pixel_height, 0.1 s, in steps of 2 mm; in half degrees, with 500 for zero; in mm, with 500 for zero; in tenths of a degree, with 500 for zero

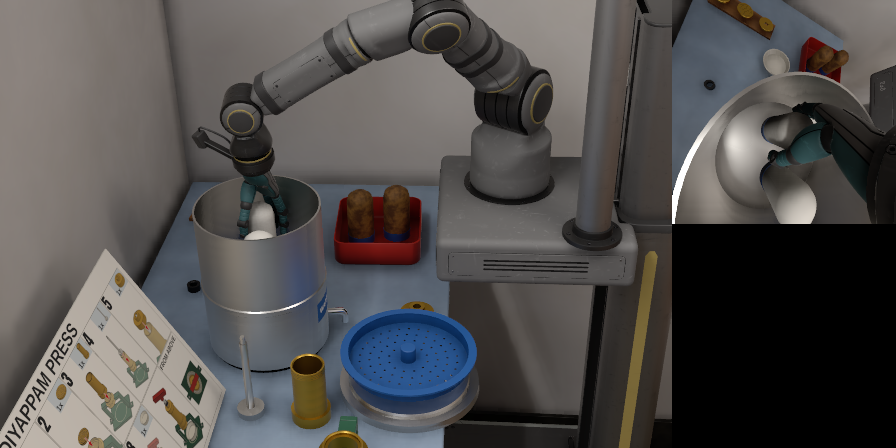R -179 843 1351, -31 87 -38, 55 49 68, 74, tips 12 27 105, 20 111 91, 4 115 97. Base. Camera 1780, -3 53 85, 100 5 0

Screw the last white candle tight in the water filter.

R250230470494474503499t500500500i500500500m499500499 B500500500
